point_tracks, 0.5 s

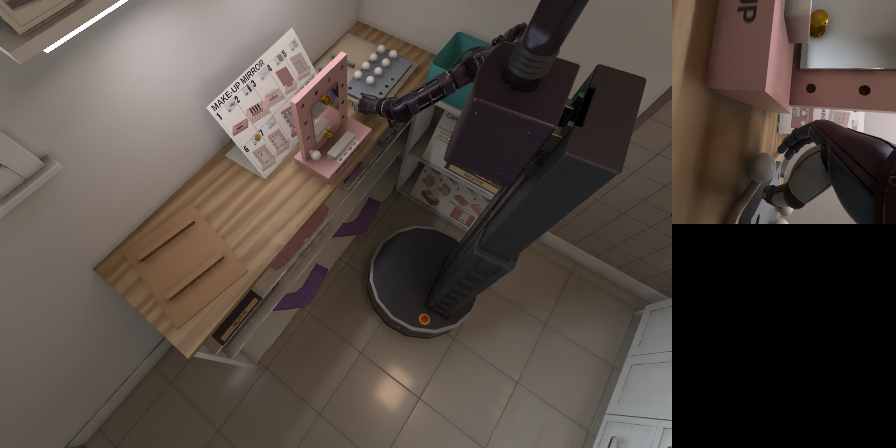R 108 -439 1289, -5 -40 92, -99 -7 -8, 42, tips 13 12 104, 20 66 105, 6 66 105, -8 34 55, -18 34 48. Base. Camera 1817, -4 -43 -90
0: (368.1, 108.8, 1.179)
1: (371.9, 106.5, 1.292)
2: (355.6, 105.0, 1.287)
3: (0.013, 0.012, 0.104)
4: (0.020, 0.066, 0.105)
5: (0.006, 0.066, 0.105)
6: (-0.008, 0.034, 0.055)
7: (-0.018, 0.034, 0.048)
base: (0.000, 0.000, 0.000)

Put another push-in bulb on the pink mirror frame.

0: (368.1, 113.1, 1.198)
1: (369.7, 110.3, 1.309)
2: (357.9, 109.2, 1.306)
3: (0.013, 0.020, 0.104)
4: (0.020, 0.057, 0.105)
5: (0.006, 0.057, 0.105)
6: (-0.008, 0.033, 0.056)
7: (-0.017, 0.033, 0.050)
